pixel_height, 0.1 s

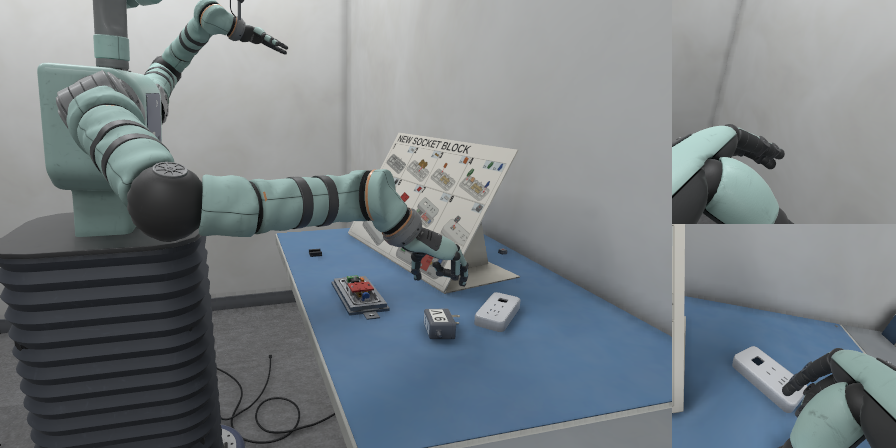R 173 303 722, 16 90 40, 94 0 -35, 41, tips 13 3 104, 12 76 105, 5 37 62. L -159 -126 1421, 90 42 -14, -12 -7 -99, 81, tips 13 10 103, 18 -89 104, 3 -89 105. Base. Camera 373, 0 28 96, 100 1 0

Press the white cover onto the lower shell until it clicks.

R457285059494516503499t500500500i500500500m500500500 L279045498500500500500 B500500500
